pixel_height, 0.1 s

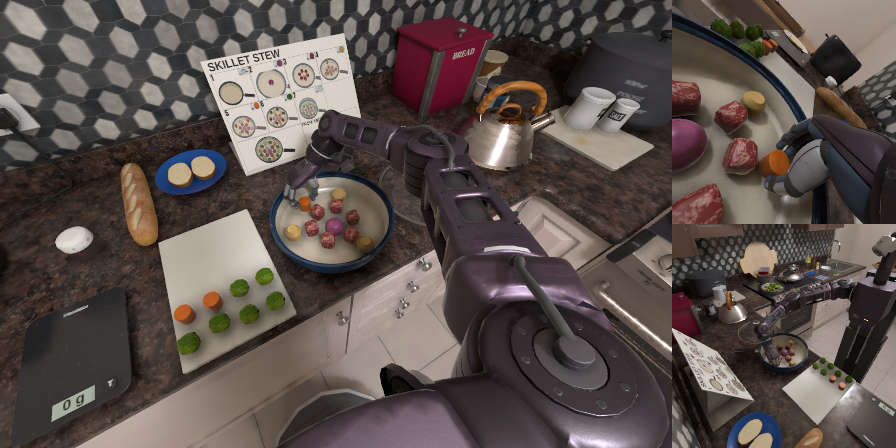R -83 510 478, 0 100 0, -91 0 -41, 34, tips 12 15 105, 20 63 106, 5 62 105, -8 34 51, -18 35 46. Base. Camera 544, 0 79 62, 100 0 0

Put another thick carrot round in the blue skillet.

R300190072500501500499t500500500i500500500m500500500r500500503l501498502
